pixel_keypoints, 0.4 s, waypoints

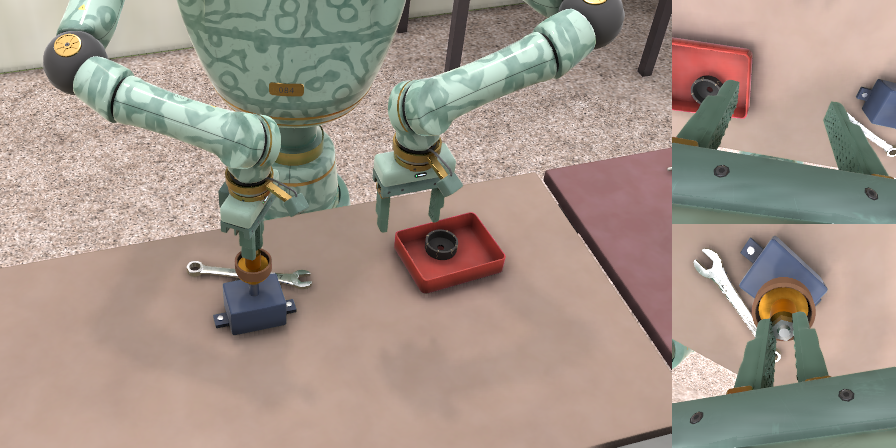R -130 34 1434, -4 72 70, -35 64 -68, 16. L 111 -10 1415, -3 72 69, -96 18 -23, 73. Base. Camera 1192, 3 -72 -70

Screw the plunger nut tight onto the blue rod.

R414445500423515504409548496 L578399500543497500599481500 B499501500
